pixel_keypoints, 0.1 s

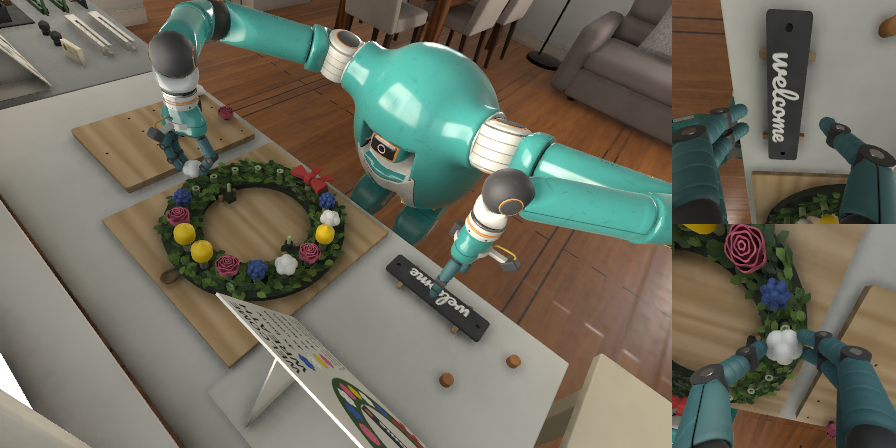R -305 -124 777, -16 66 73, -91 -38 15, 34, tips 0 -27 145, 12 22 147, -12 27 147. L 223 105 729, -16 65 74, -67 48 -57, 80, tips 0 49 146, 12 -48 147, -12 -48 147. Base. Camera 1413, 16 -66 -74

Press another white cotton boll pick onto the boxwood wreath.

R349351521365427520349418517t500508498i500494499m500492498 L636521500596600497623556502t500500500i500500500m500500500 B500500500
